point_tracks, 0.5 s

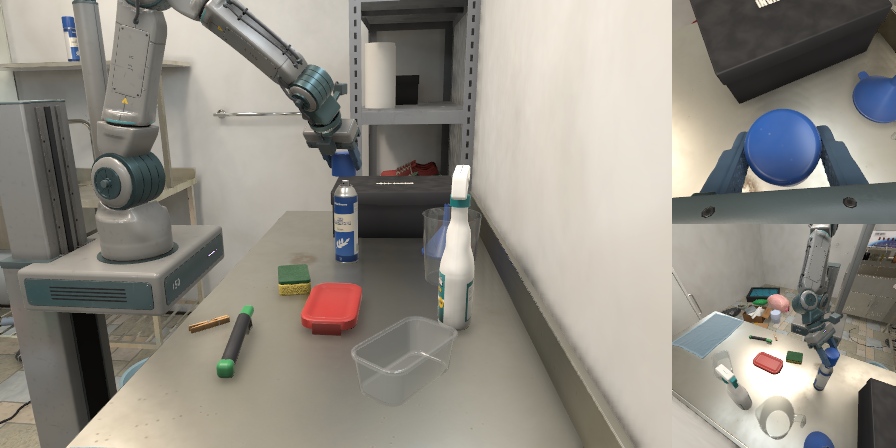R 19 -141 1146, 30 55 78, 90 10 -42, 56. Camera 1306, -2 -96 -27
0: (327.0, 124.8, 1.052)
1: (328.7, 160.9, 1.162)
2: (358.7, 162.5, 1.130)

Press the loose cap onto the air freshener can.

0: (328.7, 138.4, 1.062)
1: (332.1, 173.0, 1.169)
2: (358.0, 174.7, 1.141)
